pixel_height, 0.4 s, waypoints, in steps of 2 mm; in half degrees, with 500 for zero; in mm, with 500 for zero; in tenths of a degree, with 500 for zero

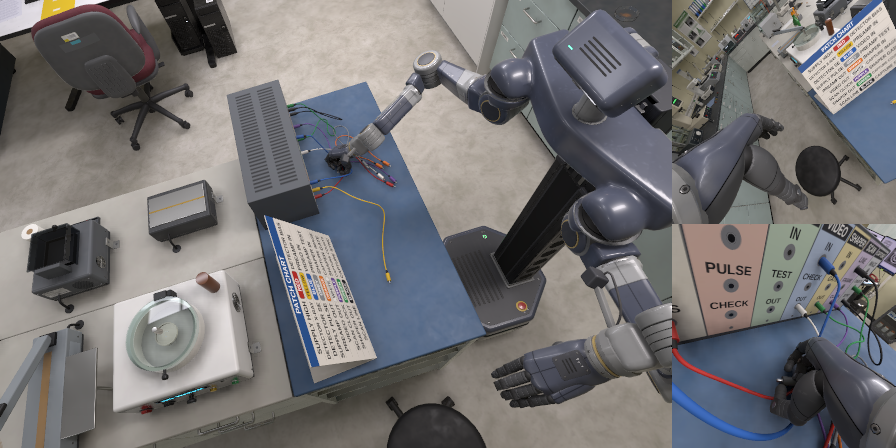R -135 1138 810, -15 97 -20, -80 0 60, 12, tips 18 28 106, 17 66 108, 7 43 74, -10 40 66, -22 39 60. L 252 734 75, 0 100 0, 96 0 27, 96, tips 15 12 123, 21 -106 124, 4 -106 125, -13 -107 122, -28 -104 102. Base. Camera 1994, -11 88 46, 99 12 0

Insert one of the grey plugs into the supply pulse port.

R338169427500500500499t499500499i500500500m500500500r501500500l501500499 L529367630500500500500 B500500500
